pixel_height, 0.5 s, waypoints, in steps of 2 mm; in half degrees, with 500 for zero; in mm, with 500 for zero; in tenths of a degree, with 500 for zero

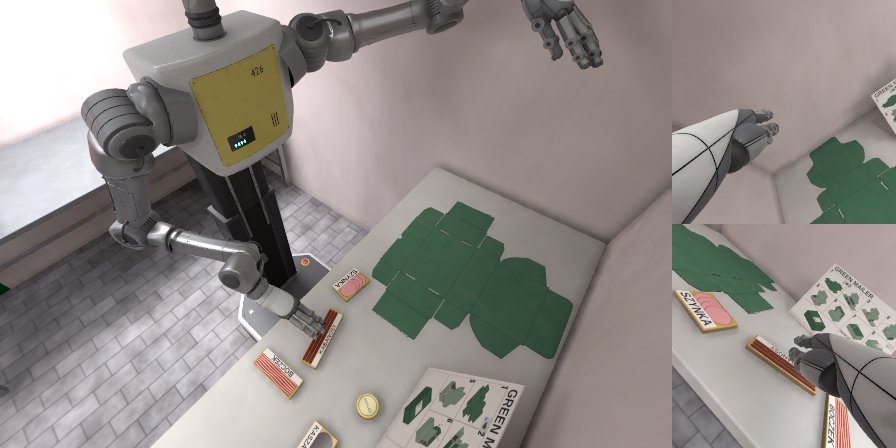R -167 878 369, 12 99 -6, 88 -13 -45, 37, tips 30 104 101, 28 150 111, 5 165 110, -19 156 106. L 353 272 626, 0 100 0, -75 0 67, 38, tips 31 -105 101, 28 -152 108, 5 -166 110, -19 -156 106. Base. Camera 1723, -4 77 64, 100 5 0

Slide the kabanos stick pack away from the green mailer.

R294319410500500499501t500500500i501505494m500500500r500500500 L499106667498505499501t500500500i501498497m500500500r500500500 B500500500
